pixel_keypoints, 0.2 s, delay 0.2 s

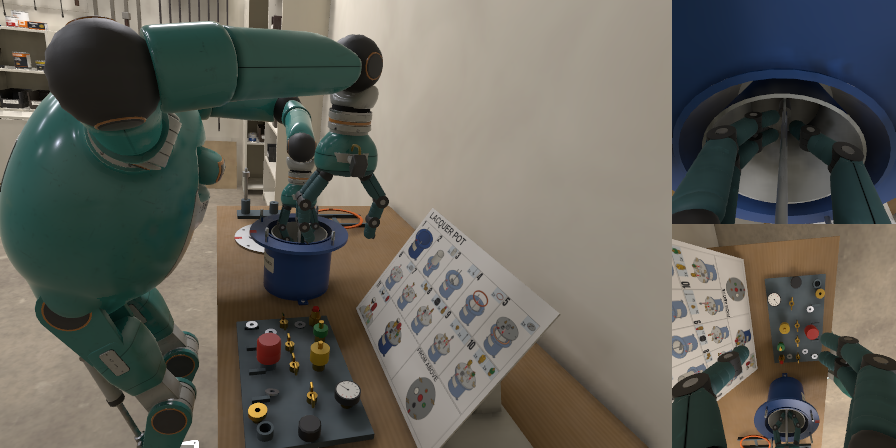R 6 8 639, -8 93 36, -97 1 -25, 79, tips 0 -48 146, 12 48 147, -12 47 147. L -100 41 1084, -7 97 24, 96 0 29, 10, tips 0 14 146, 12 -13 147, -12 -13 147. Base. Camera 561, 9 -93 -37

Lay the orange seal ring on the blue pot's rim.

R510389500534506501470507499t500500500i500501500m500500500 L464399469469471473455472471t500504500i500496500m500496500 B500500500
